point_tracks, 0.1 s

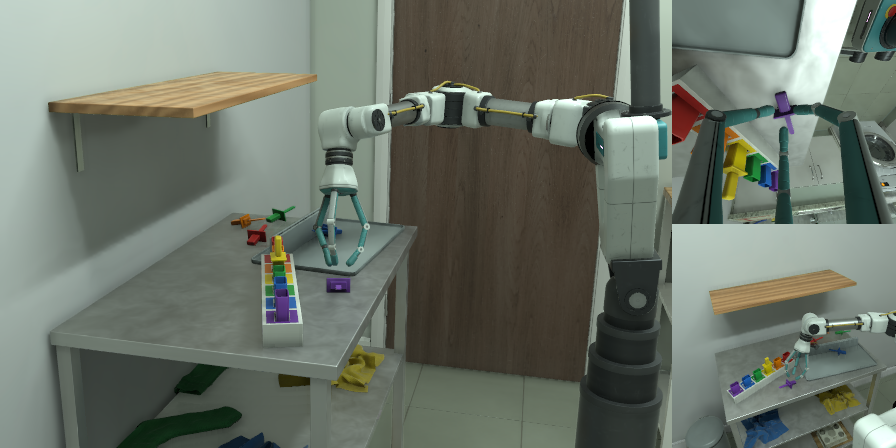R 5 77 1605, -1 99 -13, 71 -8 -70, 34, tips 0 -23 199, 20 12 200, -20 11 200. Base. Camera 567, 1 -96 -27
0: (337.7, 203.4, 1.620)
1: (328.1, 260.1, 1.623)
2: (346.3, 258.9, 1.586)
3: (0.000, -0.023, 0.199)
4: (0.020, 0.012, 0.200)
5: (-0.020, 0.011, 0.200)
base: (0.000, 0.000, 0.000)

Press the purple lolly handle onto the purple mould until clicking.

0: (335.8, 207.0, 1.652)
1: (326.4, 261.5, 1.621)
2: (346.9, 256.3, 1.592)
